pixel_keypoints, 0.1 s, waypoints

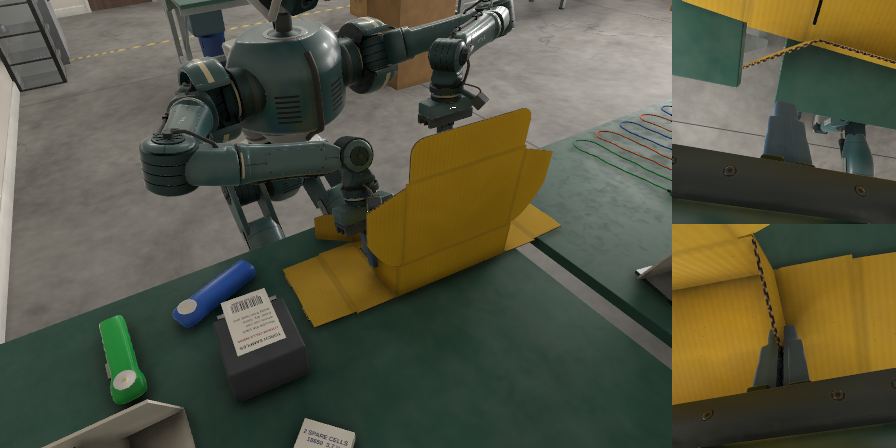R 76 68 856, 23 92 32, -87 34 -34, 2. L 244 -167 1012, 10 82 56, -89 32 -32, 0. Base. Camera 1441, -5 -77 -64

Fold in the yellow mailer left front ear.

R524464499541548499533553501 L608312501601392499610387501 B500500500
